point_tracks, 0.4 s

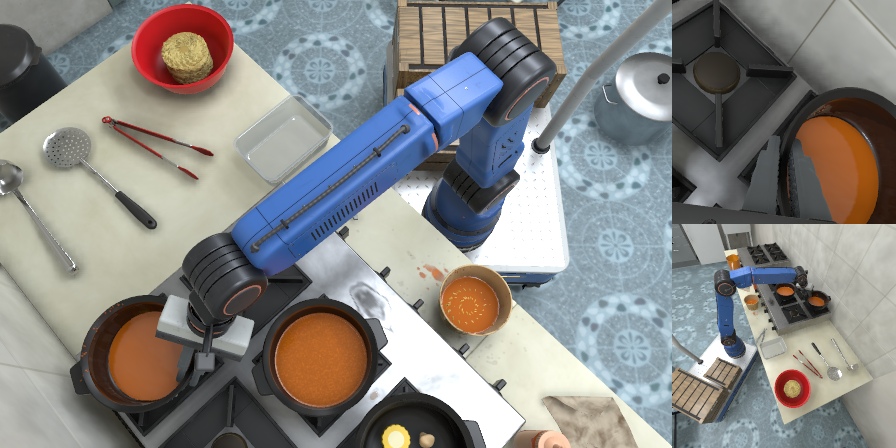R -241 247 899, -35 66 67, -93 -33 -17, 11. Camera 1832, 0 -35 -94
0: (201.7, 335.5, 0.819)
1: (196.9, 376.2, 0.901)
2: (178.6, 370.9, 0.896)

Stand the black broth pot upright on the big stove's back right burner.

0: (201.9, 335.6, 0.819)
1: (203.9, 378.4, 0.903)
2: (170.8, 368.8, 0.894)
